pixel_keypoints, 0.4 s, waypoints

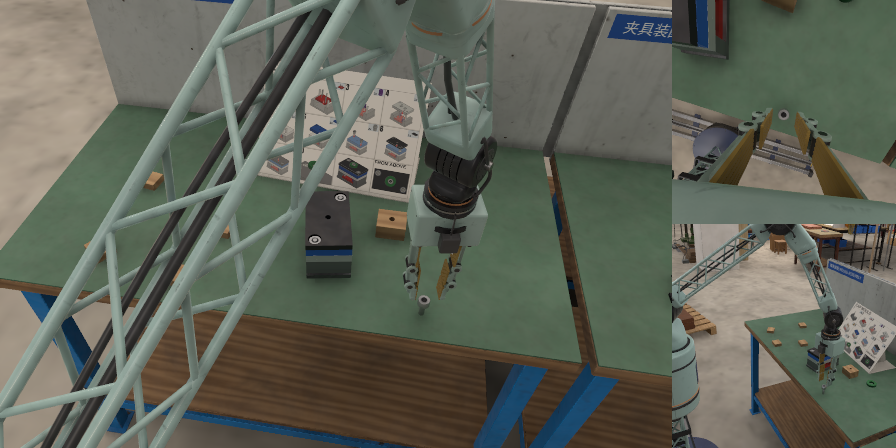R 184 125 1071, -3 70 72, 100 -1 4, 46. Base. Camera 943, 2 -70 -71

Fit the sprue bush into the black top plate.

R596549523572607521603606521 B500500500
